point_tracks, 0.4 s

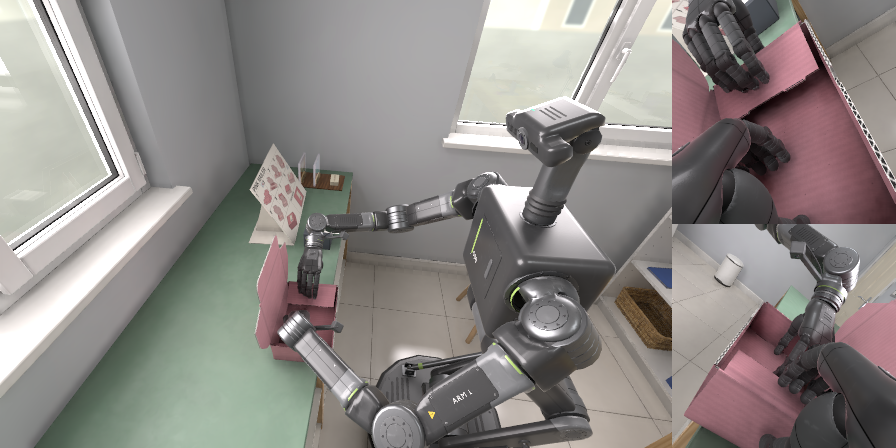R -72 220 1043, -6 96 29, -6 28 -96, 51, tips 15 16 125, 21 82 126, 4 83 125, -13 77 122, -27 84 110. L -98 345 948, -3 79 61, 12 61 -78, 55, tips 15 -11 124, 22 -82 125, 4 -81 125, -12 -83 122, -28 -85 109. Base. Camera 1611, 3 -79 -61
0: (315.1, 255.4, 1.009)
1: (314.9, 283.6, 1.077)
2: (312.2, 293.9, 1.009)
3: (0.015, 0.016, 0.125)
4: (0.021, 0.082, 0.126)
5: (0.004, 0.083, 0.125)
6: (-0.013, 0.077, 0.122)
7: (-0.027, 0.084, 0.110)
10: (301.6, 312.0, 0.875)
11: (303.4, 347.7, 0.919)
12: (302.4, 325.5, 0.978)
13: (0.015, -0.011, 0.124)
14: (0.022, -0.082, 0.125)
15: (0.004, -0.081, 0.125)
16: (-0.012, -0.083, 0.122)
17: (-0.028, -0.085, 0.109)
base: (0.000, 0.000, 0.000)

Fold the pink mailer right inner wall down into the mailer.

0: (313.8, 266.5, 0.991)
1: (315.0, 286.4, 1.084)
2: (312.4, 300.7, 1.029)
3: (0.015, 0.022, 0.125)
4: (0.021, 0.083, 0.126)
5: (0.004, 0.084, 0.125)
6: (-0.013, 0.076, 0.122)
7: (-0.028, 0.079, 0.109)
10: (302.0, 314.7, 0.879)
11: (303.8, 350.3, 0.923)
12: (302.8, 327.9, 0.982)
14: (0.021, -0.082, 0.125)
16: (-0.012, -0.084, 0.122)
17: (-0.027, -0.085, 0.109)
